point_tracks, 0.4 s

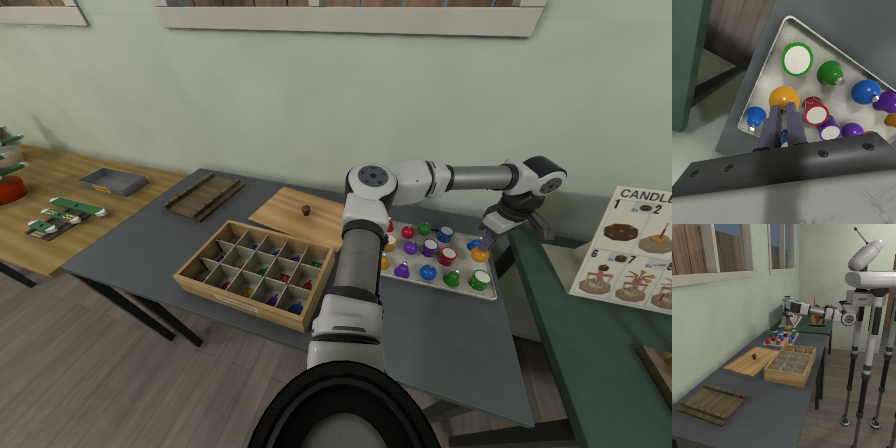R 416 61 620, -1 71 70, -89 31 -33, 9. Base. Camera 582, 0 -72 -70
0: (509.5, 212.6, 0.536)
1: (488.8, 243.2, 0.624)
2: (481.7, 246.7, 0.615)
base: (0.000, 0.000, 0.000)

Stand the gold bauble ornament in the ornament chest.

0: (487.0, 195.7, 0.510)
1: (468.5, 230.2, 0.599)
2: (461.2, 233.5, 0.590)
